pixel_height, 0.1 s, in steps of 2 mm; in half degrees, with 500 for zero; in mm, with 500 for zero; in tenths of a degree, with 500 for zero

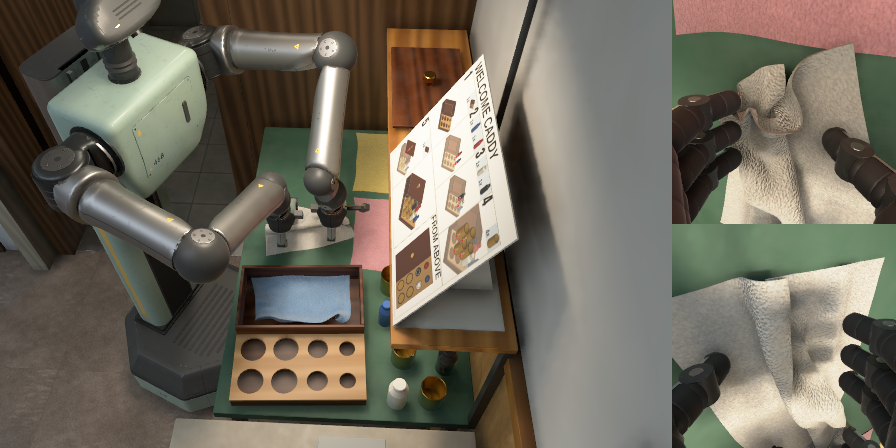R -140 1229 968, 2 92 39, 5 -39 92, 77, tips 0 -47 145, 23 47 147, 0 47 147, -23 47 147. L -11 1233 985, 2 92 38, -5 38 -92, 56, tips 0 36 145, 23 -37 146, 0 -38 147, -23 -38 147. Base. Camera 2065, 0 78 62, 100 0 0

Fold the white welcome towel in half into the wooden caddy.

R282227417500500500502t500497501i500501500m500501500r500500500 L331224416500500500506t500507501i500500500m500500500r500500500 B500500500
